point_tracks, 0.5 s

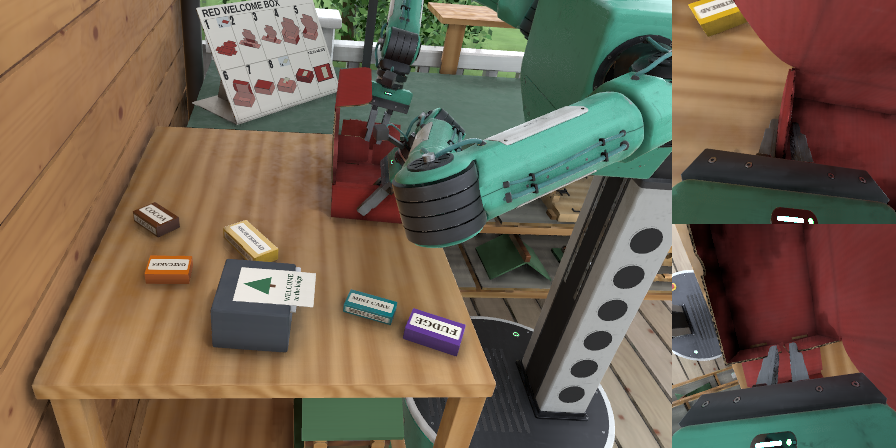R 88 -203 1279, -26 90 34, -97 -24 -10, 16. L 57 -38 1104, -65 62 44, 4 -55 84, 18. Base. Camera 605, 8 -83 -55
0: (387.8, 85.2, 1.238)
1: (380.2, 138.1, 1.281)
2: (365.3, 134.1, 1.278)
10: (405.2, 164.2, 1.051)
11: (363.1, 199.2, 1.120)
12: (363.1, 208.9, 1.088)
base: (0.000, 0.000, 0.000)

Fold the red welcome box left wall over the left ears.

0: (387.0, 88.8, 1.243)
1: (379.9, 141.3, 1.287)
2: (364.7, 137.4, 1.283)
10: (403.9, 171.8, 1.059)
11: (361.8, 206.1, 1.126)
12: (361.7, 215.2, 1.097)
